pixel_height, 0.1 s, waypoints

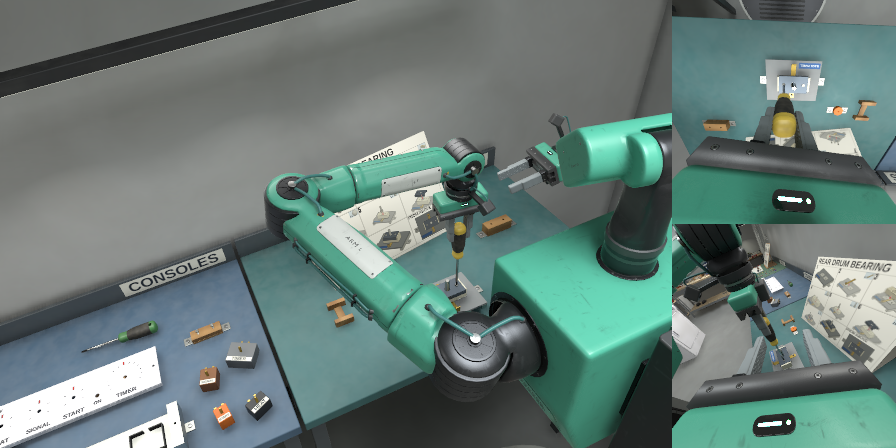R 309 773 978, -94 28 -18, -15 13 98, 55. L 180 843 889, -1 100 0, -97 -1 -24, 29. Base. Camera 1074, -8 66 75, 99 12 0

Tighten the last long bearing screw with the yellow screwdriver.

R508180301500501500505 L457232235499500499471 B500500500
